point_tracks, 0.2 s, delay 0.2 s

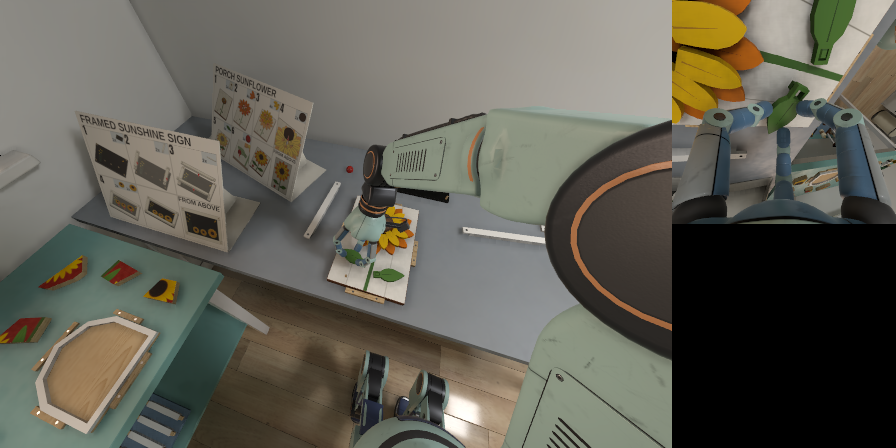R 46 77 580, -20 73 66, -49 51 -71, 33, tips 0 -24 146, 21 12 146, -22 12 146. Base. Camera 574, 0 -56 -83
0: (366.2, 218.4, 0.502)
1: (357.1, 246.8, 0.599)
2: (348.3, 259.1, 0.561)
3: (0.000, -0.024, 0.146)
4: (0.021, 0.012, 0.146)
5: (-0.022, 0.012, 0.146)
base: (0.000, 0.000, 0.000)

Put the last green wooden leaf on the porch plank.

0: (365.8, 220.8, 0.508)
1: (355.7, 250.1, 0.600)
2: (349.5, 258.9, 0.573)
3: (0.000, -0.019, 0.145)
4: (0.021, 0.010, 0.145)
5: (-0.020, 0.009, 0.145)
